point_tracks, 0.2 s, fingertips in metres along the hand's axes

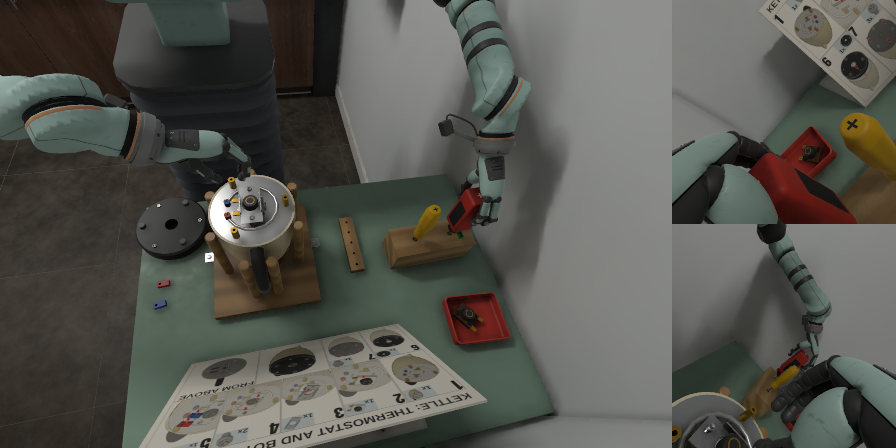R -169 -78 502, 18 44 88, 96 -28 -5, 26, tips 13 20 105, 18 58 105, 4 58 105. L 265 -35 629, -6 48 87, -21 -86 46, 53, tips 13 -7 105, 18 -73 106, 4 -71 106. Base. Camera 693, 8 -49 -87
0: (181.7, 117.8, 0.397)
1: (213.8, 177.5, 0.504)
2: (241.2, 169.2, 0.501)
3 thumb: (0.013, 0.020, 0.105)
4 index: (0.018, 0.058, 0.105)
5 middle: (0.004, 0.058, 0.105)
10: (501.2, 166.6, 0.524)
11: (462.3, 190.4, 0.646)
12: (477.4, 221.3, 0.612)
13 thumb: (0.013, -0.007, 0.105)
14 index: (0.018, -0.073, 0.106)
15 middle: (0.004, -0.071, 0.106)
base: (0.000, 0.000, 0.000)

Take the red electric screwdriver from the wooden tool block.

0: (155.3, 115.0, 0.385)
1: (208.1, 173.2, 0.492)
2: (228.7, 164.4, 0.485)
3 thumb: (0.013, 0.025, 0.105)
4 index: (0.018, 0.053, 0.105)
5 middle: (0.004, 0.053, 0.105)
10: (501.3, 166.6, 0.524)
11: (463.1, 191.7, 0.644)
12: (476.8, 219.8, 0.614)
13 thumb: (0.013, -0.010, 0.105)
14 index: (0.018, -0.070, 0.106)
15 middle: (0.004, -0.066, 0.106)
